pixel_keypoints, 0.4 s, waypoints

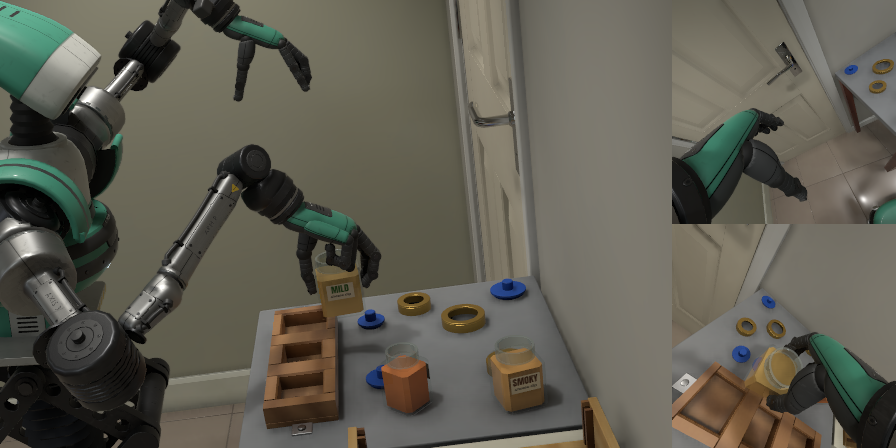R 4 81 1476, 14 92 36, 99 -17 4, 60, tips 15 8 125, 24 84 126, 6 83 125, -10 42 57, -22 41 52. L -112 -235 1783, 14 92 36, -99 16 -3, 96, tips 15 12 123, 21 -106 124, 4 -106 125, -13 -107 122, -28 -104 102. Base. Camera 1623, -14 -92 -36

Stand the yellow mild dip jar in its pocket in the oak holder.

R450464527441580528484572524t501525497i499487499m500488498r499501499l500500500 L424196500403306500468290500 B500500500
